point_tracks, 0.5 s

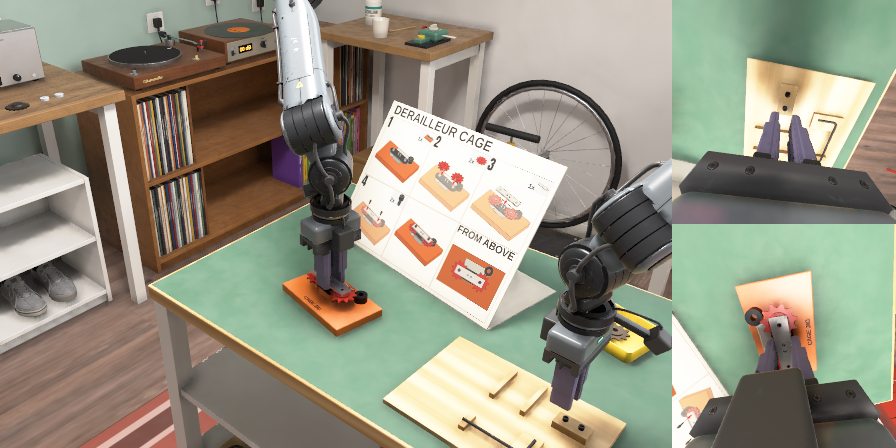R -9 94 1152, -1 87 49, -81 28 -52, 21. L 313 230 890, 0 87 49, -69 35 -63, 16. Base. Camera 1539, 0 -87 -49
0: (329.8, 216.6, 1.094)
1: (339.1, 272.7, 1.163)
2: (320.0, 280.4, 1.141)
10: (582.0, 322.0, 0.831)
11: (559.0, 399.1, 0.878)
12: (571.4, 385.4, 0.901)
base: (0.000, 0.000, 0.000)

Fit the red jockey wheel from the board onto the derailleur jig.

0: (330.0, 217.7, 1.094)
1: (342.1, 272.5, 1.167)
2: (317.1, 282.6, 1.138)
10: (582.1, 321.9, 0.831)
11: (559.1, 399.1, 0.878)
12: (571.5, 385.4, 0.901)
